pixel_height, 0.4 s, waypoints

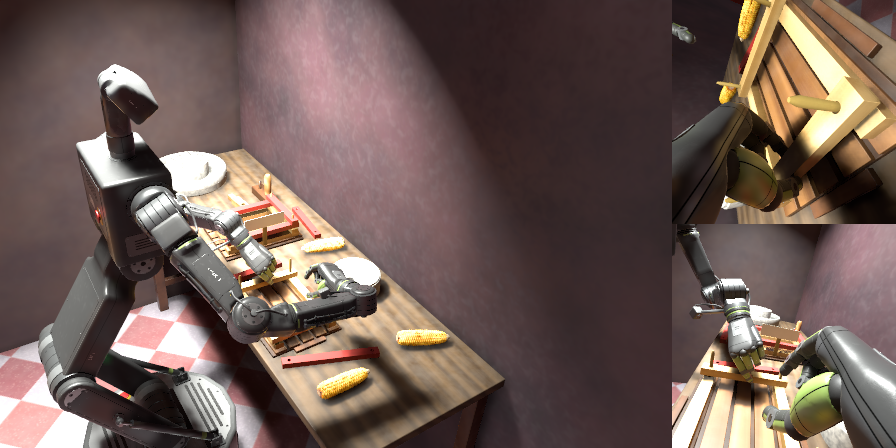R -29 996 1249, -57 73 37, -16 -55 82, 23, tips 15 20 124, 15 73 126, 7 43 74, -10 40 66, -22 39 60. L -164 1120 1428, 38 88 29, -58 -2 81, 12, tips 15 -27 125, 15 -63 125, 7 -46 62, -10 -43 56, -21 -40 52. Base. Camera 1175, 3 53 84, 100 -5 0

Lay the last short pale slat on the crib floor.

R308284178500500500499t500500500i500500500m500500500r500500500l500500500 L267279050500500500488t501487497i502512496m500500500r500501500l501500500 B500500500
